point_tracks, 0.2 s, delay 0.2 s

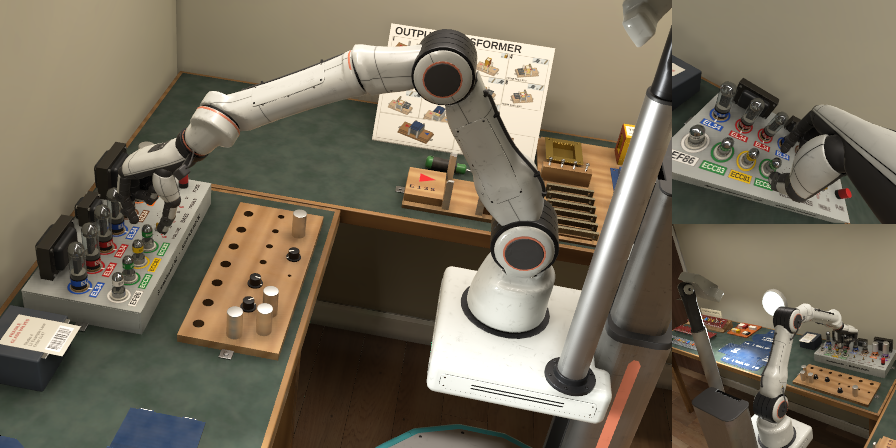R -368 -7 1729, -12 80 58, -93 -29 21, 23, tips 22 36 177, 22 99 178, 9 62 100, -14 59 88, -31 57 80. Base. Camera 1152, 9 -81 -58
0: (147.0, 167.9, 1.659)
1: (157.3, 222.5, 1.724)
2: (137.7, 216.1, 1.733)
3: (0.022, 0.036, 0.177)
4: (0.022, 0.099, 0.178)
5: (0.009, 0.062, 0.100)
6: (-0.014, 0.059, 0.088)
7: (-0.031, 0.057, 0.080)
base: (0.000, 0.000, 0.000)

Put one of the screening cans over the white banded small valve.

0: (168.0, 178.4, 1.613)
1: (177.9, 234.2, 1.678)
2: (157.6, 227.2, 1.688)
3: (0.022, 0.035, 0.177)
5: (0.009, 0.062, 0.105)
6: (-0.014, 0.058, 0.092)
7: (-0.031, 0.057, 0.083)
